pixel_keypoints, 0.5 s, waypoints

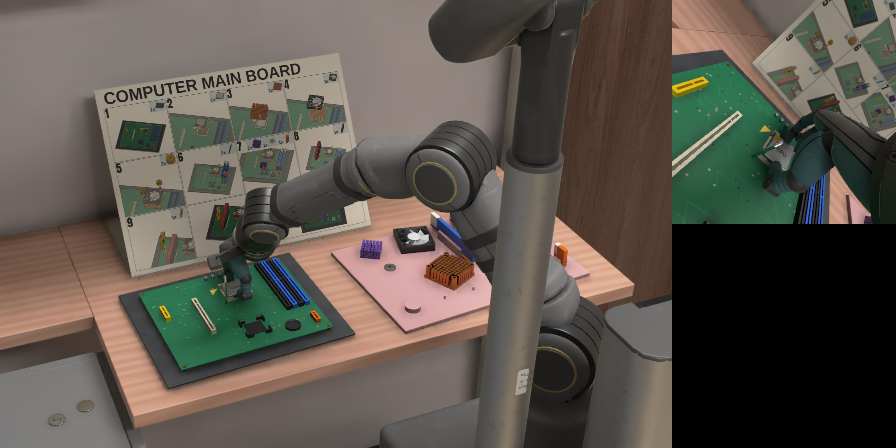R -152 100 1635, -1 85 52, -42 -47 77, 20, tips 14 16 91, 14 60 92, 5 38 54. Base. Camera 1831, 1 -85 -52

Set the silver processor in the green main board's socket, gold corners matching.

R397498501406610499395587502t500495500i500504499m500500500 B500500500
